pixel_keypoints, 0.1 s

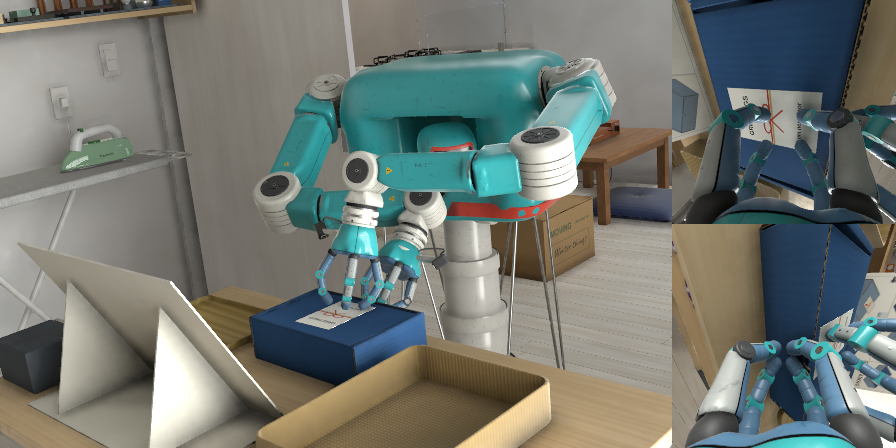R 71 146 1494, -42 84 -34, -90 -43 4, 13, tips 0 -14 123, 13 0 123, 0 13 123, -13 0 123. L 17 126 1441, -16 99 2, 1 -2 100, 42, tips 0 27 122, 28 0 123, 0 -28 123, -27 0 122. Base. Camera 584, -12 -96 -26

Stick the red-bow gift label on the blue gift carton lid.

R566537499549633499529619500t500500501i501500500m500505502r500500500 L525508506514610511514618501t500513503i500500500m500500500r490500503 B500500500
